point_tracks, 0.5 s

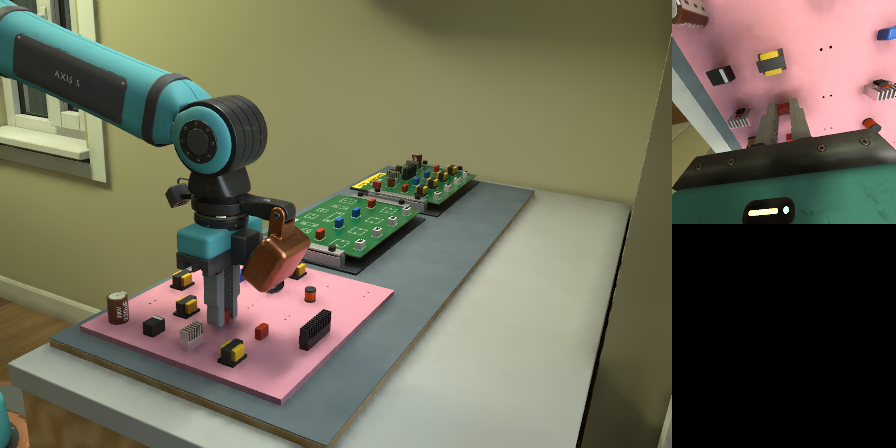R -142 110 782, -5 94 33, 45 -27 85, 17. Camera 409, 5 -94 -33
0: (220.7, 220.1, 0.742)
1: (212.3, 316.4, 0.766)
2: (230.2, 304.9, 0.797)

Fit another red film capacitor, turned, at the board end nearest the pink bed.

0: (236.6, 174.6, 0.781)
1: (234.0, 265.9, 0.812)
2: (238.8, 260.1, 0.831)
